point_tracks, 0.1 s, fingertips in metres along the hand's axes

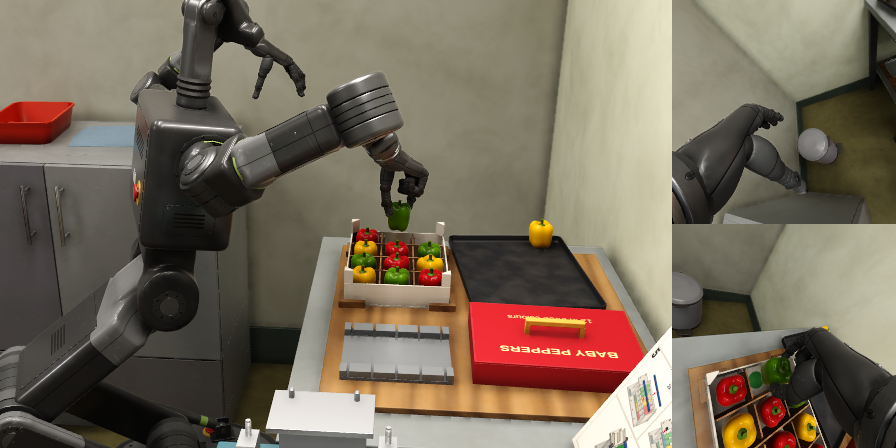R 130 -35 1686, -1 93 37, 75 -24 61, 26, tips 15 19 124, 15 75 126, 7 45 63, -10 42 56, -22 42 51. L -144 -330 2080, -1 93 37, -96 10 -28, 96, tips 15 12 123, 21 -106 124, 4 -106 125, -13 -107 122, -28 -104 102. Base. Camera 1517, 1 -93 -37
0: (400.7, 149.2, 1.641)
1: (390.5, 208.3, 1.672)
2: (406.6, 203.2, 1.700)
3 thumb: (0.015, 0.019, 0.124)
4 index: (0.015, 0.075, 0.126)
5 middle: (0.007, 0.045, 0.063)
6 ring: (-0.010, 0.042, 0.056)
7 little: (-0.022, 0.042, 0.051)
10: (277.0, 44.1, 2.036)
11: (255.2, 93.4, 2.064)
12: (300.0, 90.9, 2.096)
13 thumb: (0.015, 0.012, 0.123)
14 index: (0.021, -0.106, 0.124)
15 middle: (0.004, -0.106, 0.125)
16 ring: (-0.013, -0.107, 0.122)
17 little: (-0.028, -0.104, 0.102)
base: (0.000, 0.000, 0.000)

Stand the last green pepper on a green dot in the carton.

0: (400.4, 152.6, 1.643)
1: (392.8, 210.7, 1.678)
2: (403.7, 207.2, 1.697)
3 thumb: (0.016, 0.028, 0.123)
4 index: (0.016, 0.066, 0.124)
5 middle: (0.007, 0.044, 0.062)
6 ring: (-0.010, 0.043, 0.056)
10: (276.9, 44.1, 2.036)
11: (255.1, 93.4, 2.064)
12: (299.9, 90.9, 2.096)
